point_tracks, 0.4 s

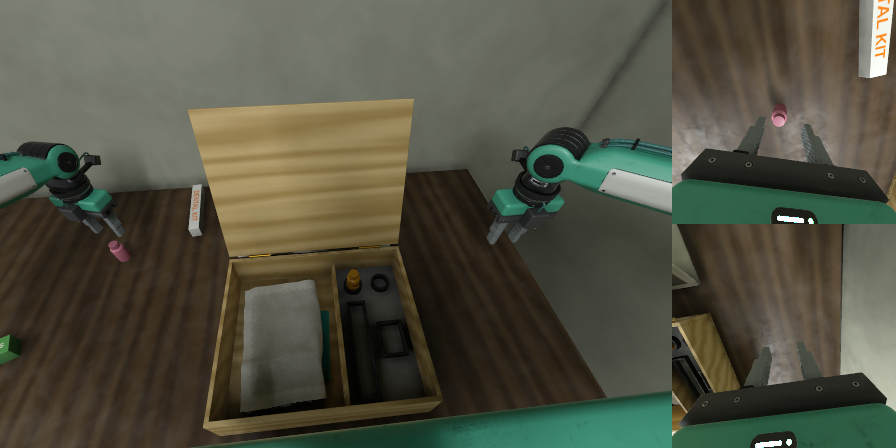R 356 26 646, 0 66 75, 99 -8 7, 38. L -566 13 755, -1 66 75, 99 13 -11, 53. Base. Head -6 49. Camera 686, 0 -66 -75
0: (529.5, 194.3, 0.556)
1: (489.2, 236.6, 0.644)
2: (515.2, 234.3, 0.648)
10: (76.5, 192.7, 0.665)
11: (120.6, 230.0, 0.751)
12: (93.9, 226.1, 0.759)
base: (0.000, 0.000, 0.000)
head: (-0.099, 0.848)

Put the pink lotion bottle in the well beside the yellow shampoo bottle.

0: (529.2, 194.3, 0.556)
1: (488.9, 236.6, 0.644)
2: (514.9, 234.2, 0.648)
10: (77.8, 195.9, 0.669)
11: (121.5, 232.7, 0.756)
12: (95.0, 228.7, 0.764)
